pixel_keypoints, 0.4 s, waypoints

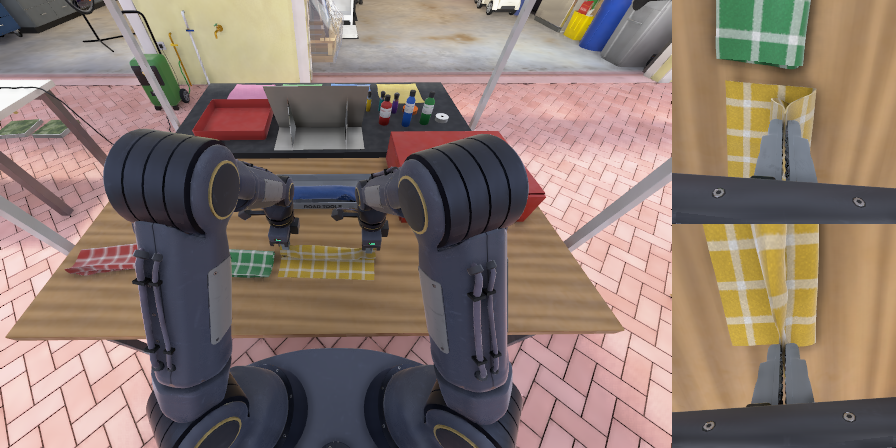R 96 70 728, 5 62 79, 5 -79 62, 3. L -148 61 735, -5 61 79, 4 -79 62, 3. Base. Head 0 52. Camera 692, 0 -62 -78

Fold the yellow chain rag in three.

R534512501531555497530541505 L442507502449536506448550498
